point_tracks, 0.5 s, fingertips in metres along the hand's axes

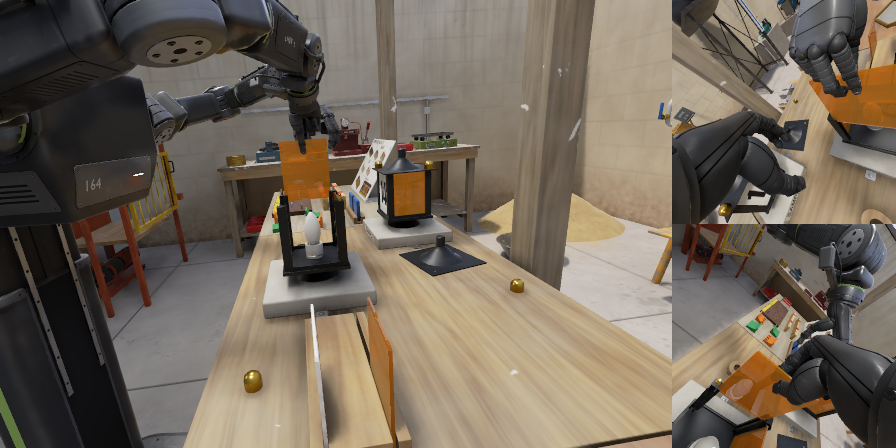R -72 -163 717, 8 91 40, -10 -39 91, 0, tips 12 33 104, 20 42 106, 6 43 105, -8 36 47, -18 35 43. L -37 -198 828, 7 96 28, -88 -7 46, 48, tips 13 -9 105, 20 -69 105, 5 -69 105, -8 -34 55, -18 -33 50. Base. Camera 339, -8 -96 -28
0: (294.3, 87.6, 0.669)
1: (301.6, 148.3, 0.708)
2: (301.6, 146.6, 0.726)
3 thumb: (0.012, 0.033, 0.104)
4 index: (0.020, 0.042, 0.106)
5 middle: (0.006, 0.043, 0.105)
6 ring: (-0.008, 0.036, 0.047)
7 little: (-0.018, 0.035, 0.043)
10: (315.6, 92.4, 0.794)
11: (308.5, 144.3, 0.844)
12: (331.9, 143.1, 0.812)
13 thumb: (0.013, -0.009, 0.105)
14 index: (0.020, -0.069, 0.105)
15 middle: (0.005, -0.069, 0.105)
16 ring: (-0.008, -0.034, 0.055)
17 little: (-0.018, -0.033, 0.050)
base: (0.000, 0.000, 0.000)

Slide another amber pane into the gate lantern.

0: (296.2, 108.2, 0.679)
1: (303.4, 166.8, 0.718)
2: (303.3, 164.6, 0.737)
3 thumb: (0.018, 0.071, 0.079)
4 index: (0.014, 0.021, 0.094)
5 middle: (0.003, 0.026, 0.094)
10: (315.5, 92.3, 0.794)
11: (308.5, 144.3, 0.843)
12: (331.9, 143.1, 0.812)
14 index: (0.020, -0.070, 0.105)
17 little: (-0.017, -0.033, 0.050)
